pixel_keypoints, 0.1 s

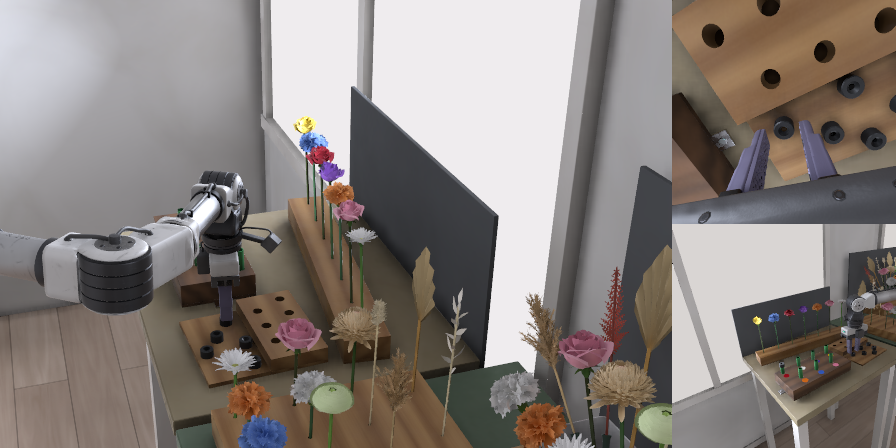R -193 146 1676, -1 89 45, 15 45 -88, 32. Camera 927, 1 -89 -45

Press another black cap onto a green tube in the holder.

R387545504389622504391645504
